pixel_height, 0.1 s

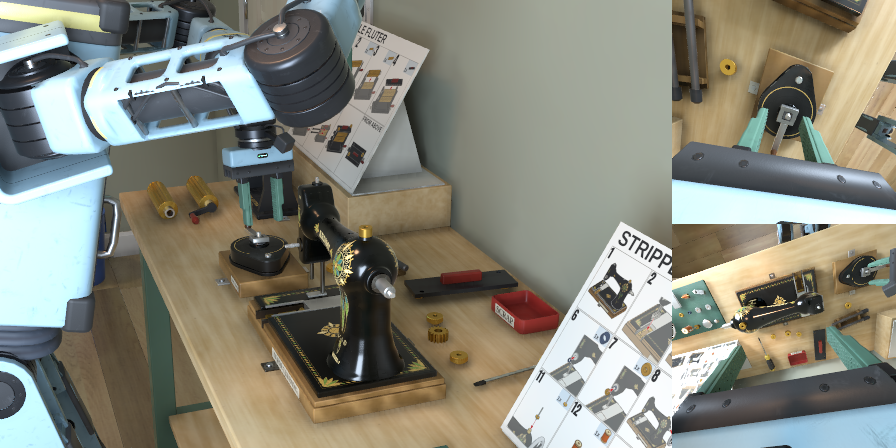R -11 285 1318, 0 100 0, -30 0 95, 110. L -127 589 1603, 6 99 -14, -91 0 -42, 44. Base. Camera 696, 0 35 94, 100 0 0

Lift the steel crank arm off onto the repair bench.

R328075410 L257227084499508499500 B500500500
